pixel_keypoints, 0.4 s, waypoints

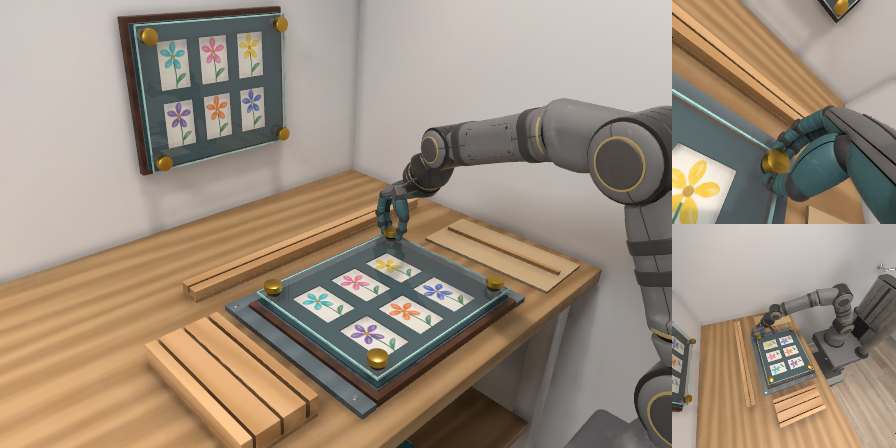R 102 13 997, -2 90 44, -48 -40 78, 18, tips 11 24 104, 20 56 105, 6 54 105. Base. Camera 511, 2 -89 -45

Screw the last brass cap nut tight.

R560416498552513505557505494t505511497i499492498m500495498 B500500500
